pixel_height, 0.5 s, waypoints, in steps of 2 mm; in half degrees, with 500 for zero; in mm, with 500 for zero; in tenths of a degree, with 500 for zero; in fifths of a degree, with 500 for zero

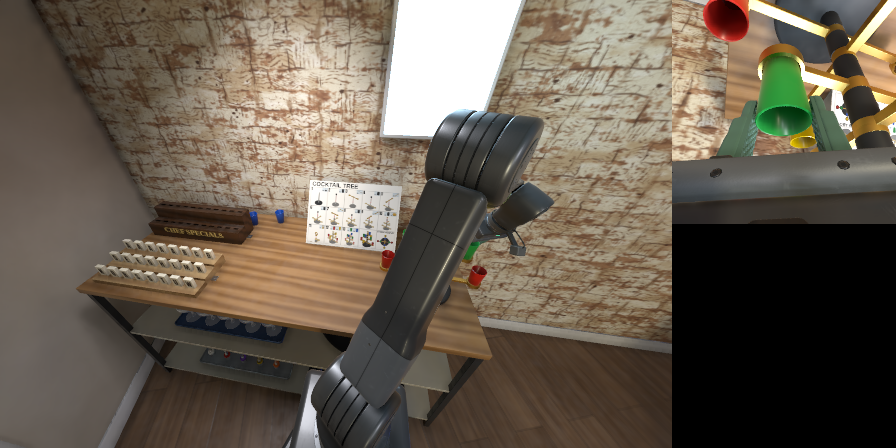R 433 474 554, -9 91 41, -98 -1 -20, 45. Base. Head 9 36. Camera 1487, 0 58 81, 100 0 0

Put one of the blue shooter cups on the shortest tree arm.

R469242509500500500517 B500500500
